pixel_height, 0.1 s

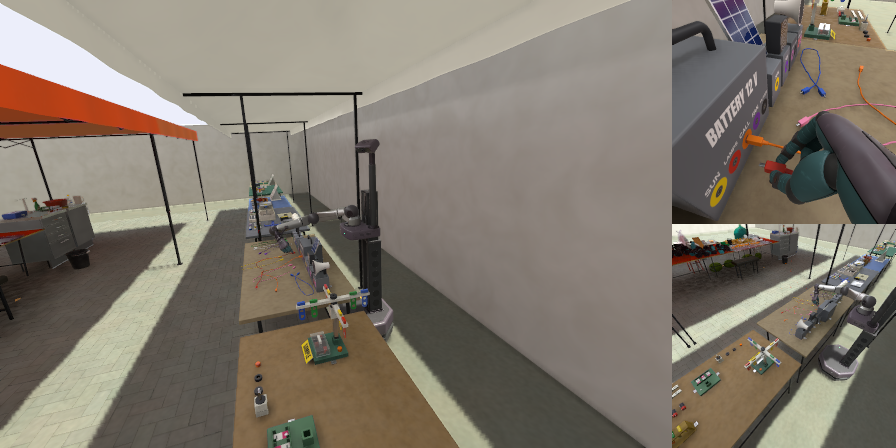R -395 804 2111, 54 83 13, 23 0 -97, 1, tips 16 35 124, 16 57 125, 7 45 63, -10 44 56, -22 42 50. Base. Camera 882, -1 27 96, 100 5 0

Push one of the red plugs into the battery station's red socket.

R295253058500495499499t501513496i502487495m500500500r500500500l500500500 B500500500
